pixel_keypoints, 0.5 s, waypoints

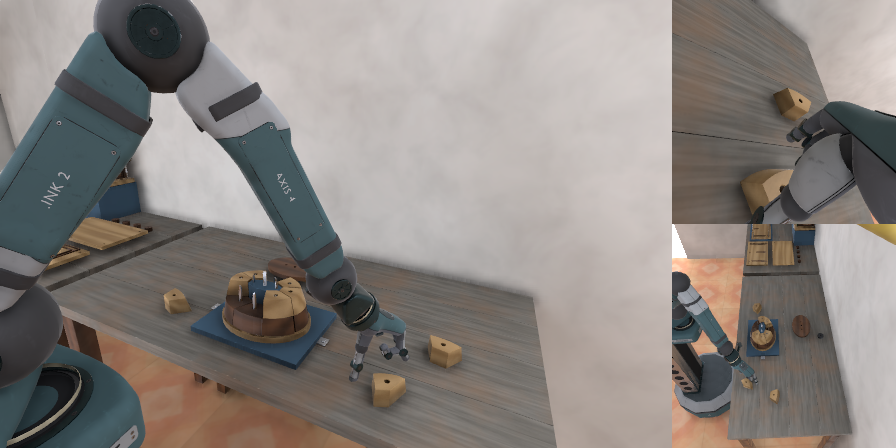R 84 259 641, -1 95 30, 88 -13 45, 70, tips 15 -11 123, 15 103 125, 6 44 75. Base. Camera 514, 3 -94 -34

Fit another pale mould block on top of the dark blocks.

R538621510532725491558698492t500515501i500488501m500500500 B500500500
